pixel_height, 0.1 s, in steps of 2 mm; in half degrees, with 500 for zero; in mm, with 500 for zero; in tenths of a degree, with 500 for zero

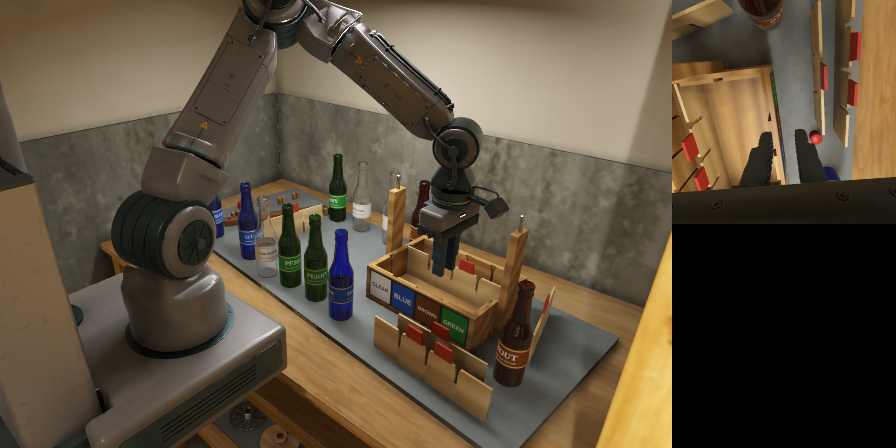R 193 445 738, 0 100 0, -74 0 -67, 21. Base. Camera 1477, 0 44 90, 100 0 0

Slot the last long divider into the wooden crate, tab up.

R439277522501502500500 B500500500
